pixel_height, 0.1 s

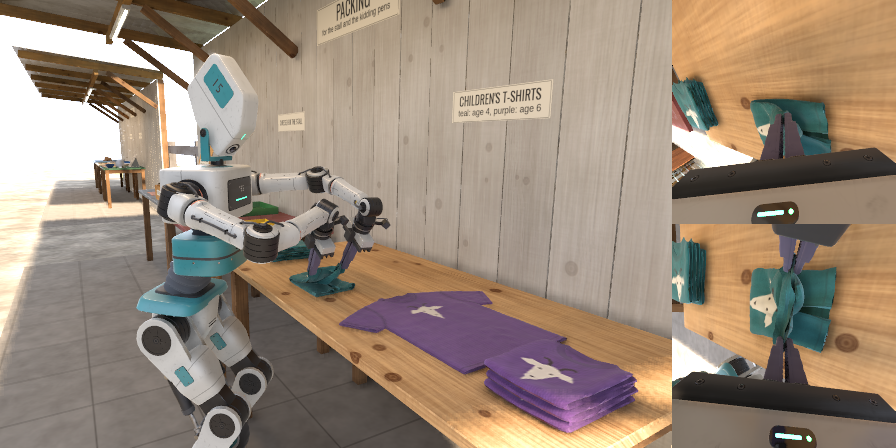R -81 425 1500, -20 85 49, 44 52 -73, 4. L 29 425 1573, -32 85 42, 41 53 -75, 4. Base. Camera 506, 0 18 98, 100 0 0

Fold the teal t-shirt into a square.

R313275064503500502498 L346269063504500501498 B500500500
